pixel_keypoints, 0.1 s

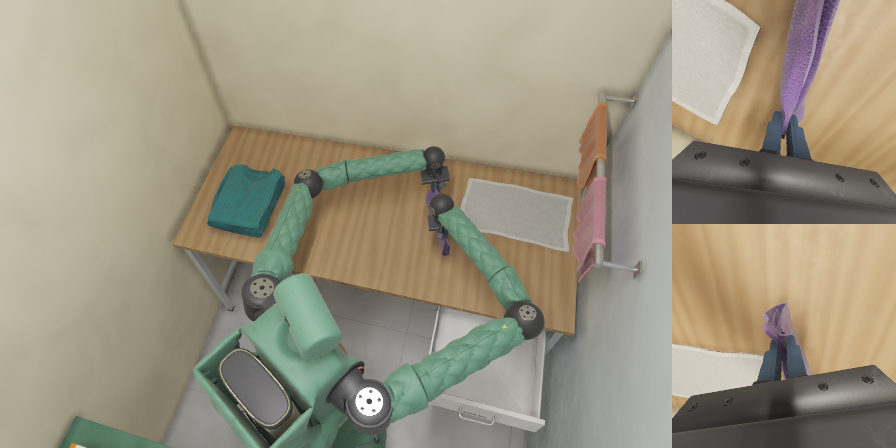R 428 41 1986, 21 52 83, -98 12 17, 9. L 421 -149 2107, 20 52 83, -98 14 15, 9. Base. Camera 2698, -10 -53 -84

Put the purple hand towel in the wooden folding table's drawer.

R612498480614522482610522481 L605428481603454482607453483 B500500500
